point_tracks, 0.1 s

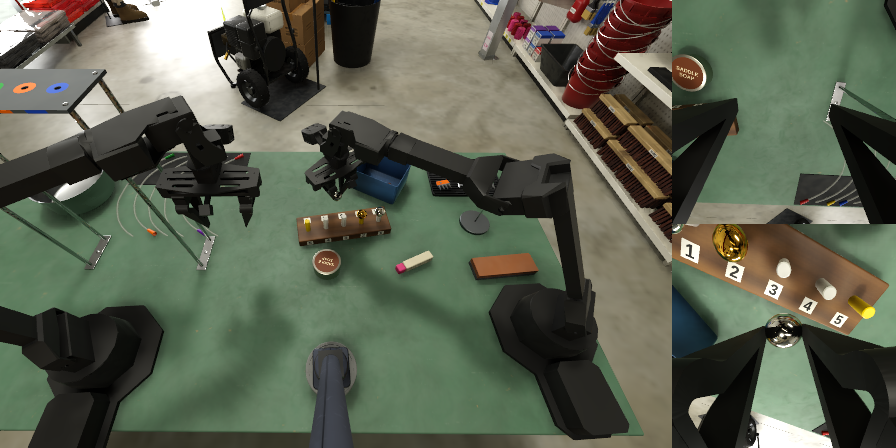R 0 -79 706, -5 50 86, -79 51 -34, 26. L -199 -7 518, -3 61 79, -100 2 -6, 66. Camera 1418, 0 -57 -82
0: (338.1, 157.1, 0.602)
1: (342.5, 186.7, 0.714)
2: (327.7, 195.5, 0.698)
10: (203.7, 168.7, 0.423)
11: (201.3, 219.3, 0.516)
12: (249.5, 218.6, 0.520)

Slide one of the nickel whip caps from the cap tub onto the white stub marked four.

0: (328.1, 168.5, 0.592)
1: (332.9, 198.0, 0.702)
2: (320.6, 204.6, 0.690)
10: (203.8, 168.8, 0.423)
11: (201.4, 219.4, 0.516)
12: (249.6, 218.6, 0.521)
